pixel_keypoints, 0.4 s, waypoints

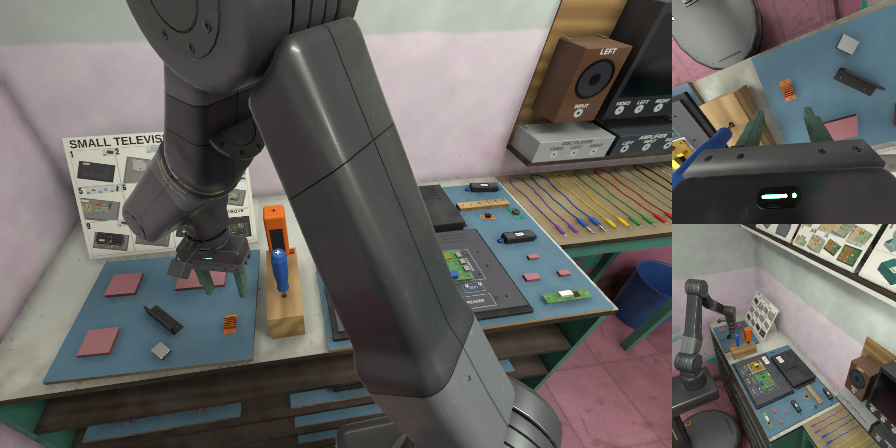R -212 125 645, 0 78 63, -99 -7 8, 56. Base. Camera 637, 0 -75 -66

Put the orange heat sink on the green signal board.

R377573551409626562371634539 B500500500
